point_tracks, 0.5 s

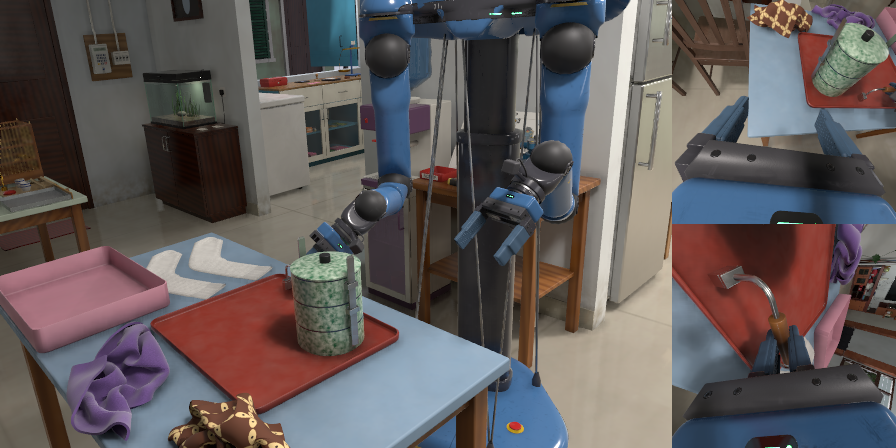R -78 115 1298, -71 70 -4, -53 -57 -62, 17. L 270 44 1045, -64 75 -16, -50 -25 83, 94. Base. Camera 598, -6 -94 -33
0: (338.1, 236.3, 1.303)
1: (305.7, 277.0, 1.309)
2: (296.6, 268.7, 1.286)
10: (518.6, 198.9, 1.064)
11: (459.5, 238.3, 1.092)
12: (503.4, 256.2, 0.998)
base: (0.000, 0.000, 0.000)

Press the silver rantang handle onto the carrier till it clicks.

0: (336.6, 206.3, 1.277)
1: (301.4, 245.9, 1.278)
2: (296.3, 241.0, 1.266)
10: (518.6, 198.8, 1.064)
11: (459.4, 238.3, 1.092)
12: (503.3, 256.2, 0.998)
